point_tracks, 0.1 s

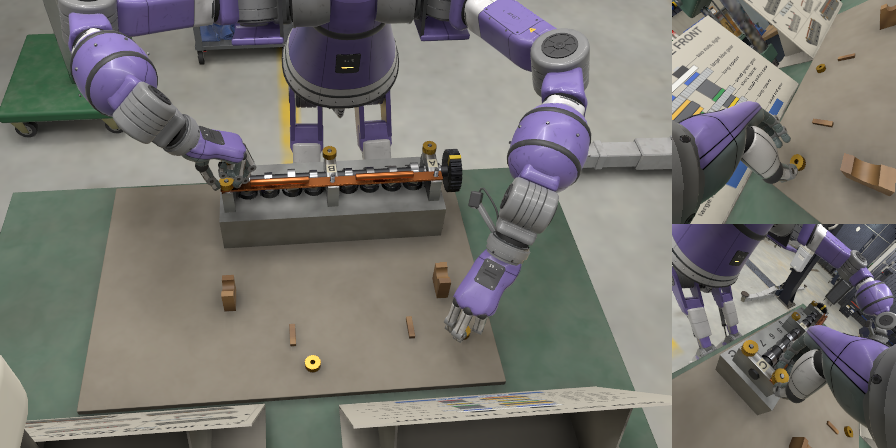R -192 -75 1176, -1 65 76, 93 -27 24, 19, tips 15 30 124, 23 65 125, 6 64 124, -10 43 56. L 212 156 1108, -1 65 76, 58 -61 53, 35, tips 15 -22 124, 24 -72 125, 6 -72 125, -10 -41 66. Base. Camera 1001, 1 -65 -76
0: (216.5, 127.5, 1.085)
1: (213.8, 182.5, 1.171)
2: (235.7, 176.9, 1.181)
3: (0.015, 0.030, 0.124)
4: (0.023, 0.065, 0.125)
5: (0.006, 0.064, 0.124)
6: (-0.010, 0.043, 0.056)
10: (477.0, 275.0, 1.017)
11: (472.5, 306.8, 1.123)
12: (456.3, 330.0, 1.094)
13: (0.015, -0.022, 0.124)
14: (0.024, -0.072, 0.125)
15: (0.006, -0.072, 0.125)
16: (-0.010, -0.041, 0.066)
base: (0.000, 0.000, 0.000)

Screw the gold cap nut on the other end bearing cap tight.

0: (216.2, 127.6, 1.085)
1: (212.1, 182.9, 1.171)
2: (236.8, 176.6, 1.182)
3: (0.015, 0.027, 0.124)
4: (0.024, 0.068, 0.126)
5: (0.006, 0.066, 0.124)
10: (476.9, 275.0, 1.017)
11: (472.5, 306.8, 1.123)
12: (456.2, 330.0, 1.094)
13: (0.016, -0.021, 0.124)
14: (0.023, -0.072, 0.125)
15: (0.006, -0.071, 0.125)
